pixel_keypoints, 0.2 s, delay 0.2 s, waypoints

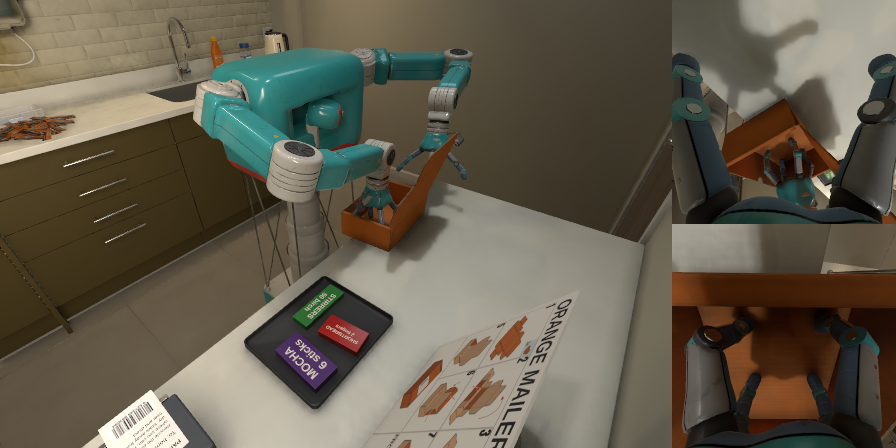R 114 -1 963, 3 81 58, -17 -57 81, 86, tips 0 -49 123, 50 0 123, 0 50 123, -50 0 123. L 279 -140 994, -7 94 33, 93 18 -33, 126, tips 0 94 108, 95 0 109, 0 -95 109, -95 0 108. Base. Camera 1377, -3 -81 -58

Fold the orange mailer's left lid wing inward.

R540448506543517509533488502t500500500i492500500m500499500r495500500 L593354535610420535563407546t500500500i500500500m500500501r497500497 B500500500
